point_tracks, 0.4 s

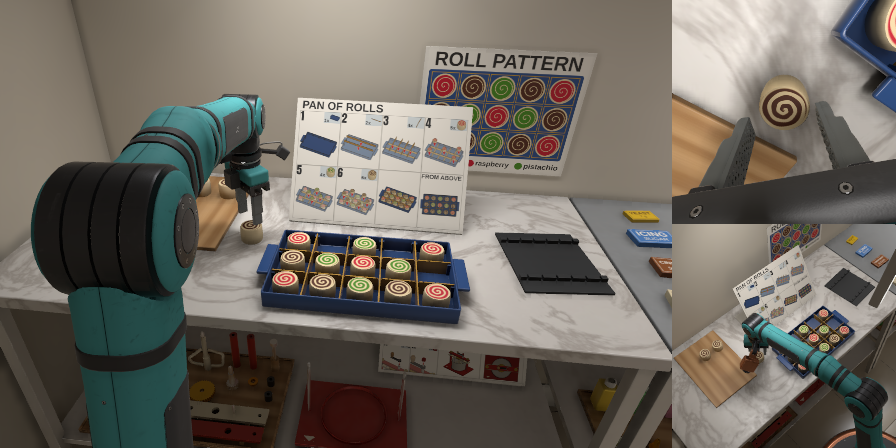R -193 -25 1050, -2 85 52, 63 42 -66, 55. Base. Camera 599, 2 -85 -52
0: (244.5, 162.8, 0.987)
1: (240.7, 205.5, 1.075)
2: (257.6, 218.9, 1.026)
base: (0.000, 0.000, 0.000)

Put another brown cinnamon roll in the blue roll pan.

0: (246.4, 180.6, 1.009)
1: (242.5, 221.0, 1.097)
2: (259.1, 234.9, 1.048)
